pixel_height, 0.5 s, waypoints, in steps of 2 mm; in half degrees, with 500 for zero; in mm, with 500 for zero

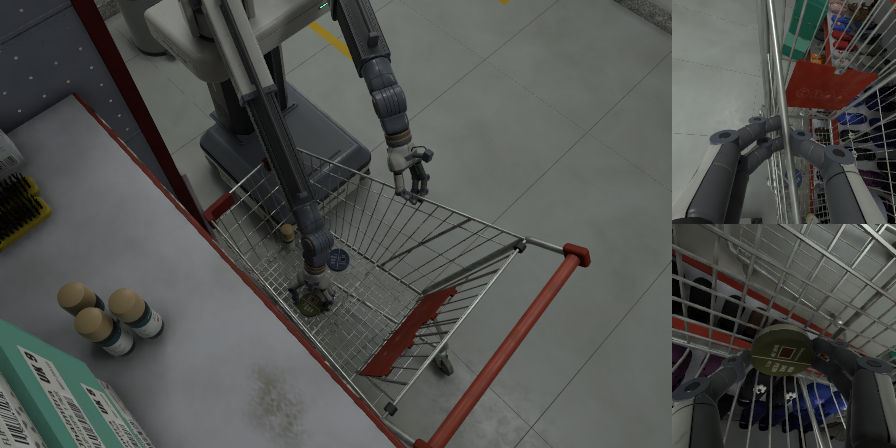R -75 1466 481, -10 92 -37, 98 2 -22, 63, tips 0 -43 146, 12 38 146, -12 38 146. L 187 1118 630, 29 77 -57, -70 -24 -68, 0, tips 0 4 144, 12 -8 145, -12 -1 144. Camera 1974, 0 89 45, 100 0 0

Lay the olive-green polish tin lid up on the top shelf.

R310298264500500499485t500523495i500482497m500480497 L413197428500501501500t500477485i500517492m500515491
